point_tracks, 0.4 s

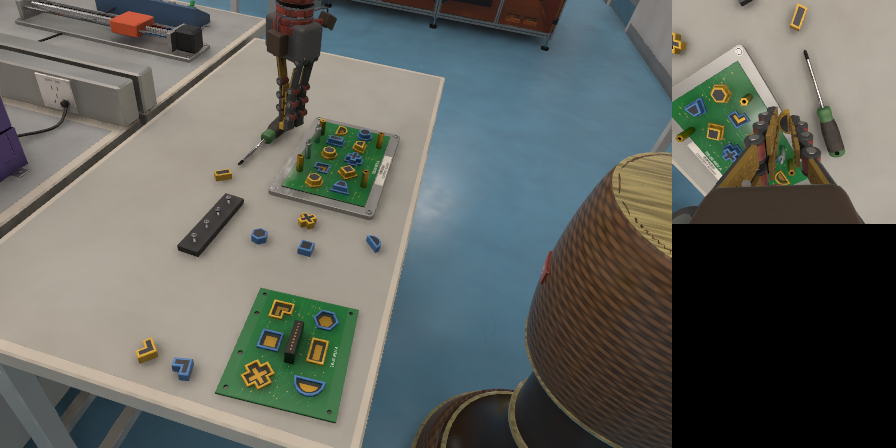R -90 -207 892, -12 75 65, -74 -50 45, 14. Camera 531, 11 -75 -65
0: (291.4, 52.5, 0.814)
1: (294.1, 118.2, 0.884)
2: (281.7, 111.2, 0.900)

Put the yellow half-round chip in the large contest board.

0: (339.9, 41.2, 0.883)
1: (339.6, 101.4, 0.958)
2: (327.2, 98.2, 0.963)
